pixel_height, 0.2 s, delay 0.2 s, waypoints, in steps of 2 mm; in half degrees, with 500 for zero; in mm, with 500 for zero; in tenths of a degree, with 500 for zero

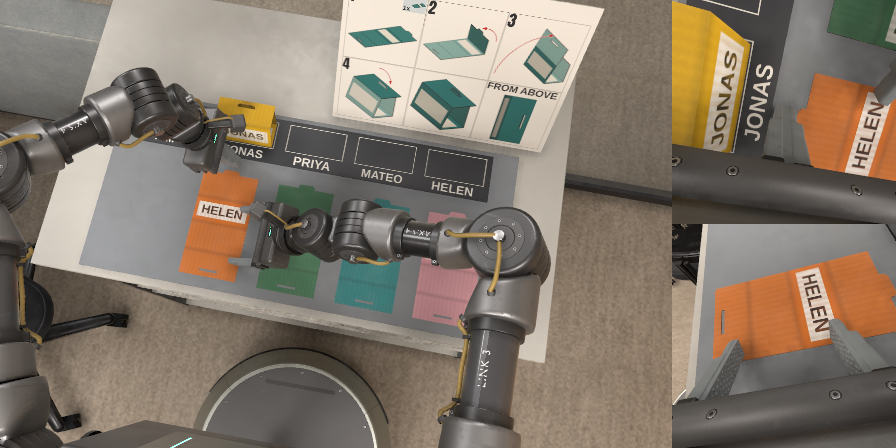R -193 1073 230, -76 64 14, 19 0 98, 90. L -215 1075 380, 33 94 -7, -19 0 -98, 0. Base. Camera 1879, -1 97 23, 100 1 0

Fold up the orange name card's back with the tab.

R242236398501501499500 L232164399500500499500 B500500499
